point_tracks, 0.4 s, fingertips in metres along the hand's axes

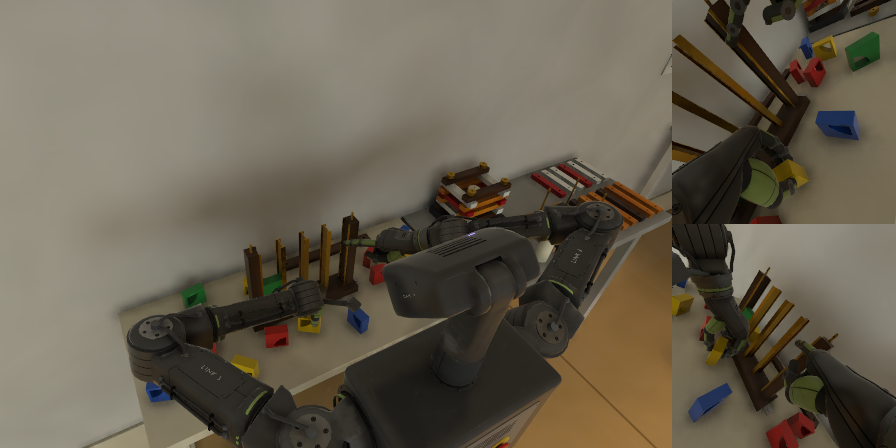R 107 105 1129, -29 64 71, -85 -51 11, 0, tips 28 84 87, 27 144 97, 6 40 64, -10 38 59, -21 38 54. L -51 234 1129, -6 76 65, -8 65 -76, 18, tips 15 -31 124, 24 -64 125, 7 -64 125, -10 -40 61, -21 -40 56. Base. Camera 1736, 5 -75 -66
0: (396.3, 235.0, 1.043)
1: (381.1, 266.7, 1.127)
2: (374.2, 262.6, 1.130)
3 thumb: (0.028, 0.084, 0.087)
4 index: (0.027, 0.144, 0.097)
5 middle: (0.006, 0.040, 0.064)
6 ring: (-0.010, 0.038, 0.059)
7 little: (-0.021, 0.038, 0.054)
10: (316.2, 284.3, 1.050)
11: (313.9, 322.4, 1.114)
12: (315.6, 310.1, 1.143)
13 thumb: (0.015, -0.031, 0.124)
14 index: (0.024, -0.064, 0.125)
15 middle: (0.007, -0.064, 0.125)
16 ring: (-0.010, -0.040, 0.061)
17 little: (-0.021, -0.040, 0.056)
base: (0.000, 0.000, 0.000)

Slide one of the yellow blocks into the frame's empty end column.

0: (396.4, 235.1, 1.043)
1: (381.2, 266.7, 1.127)
2: (374.3, 262.6, 1.129)
3 thumb: (0.028, 0.083, 0.088)
4 index: (0.027, 0.144, 0.096)
10: (319.2, 265.4, 1.012)
11: (317.0, 303.6, 1.081)
12: (317.7, 296.0, 1.099)
13 thumb: (0.018, -0.056, 0.115)
14 index: (0.022, -0.051, 0.121)
15 middle: (0.006, -0.052, 0.120)
16 ring: (-0.009, -0.040, 0.058)
17 little: (-0.021, -0.040, 0.053)
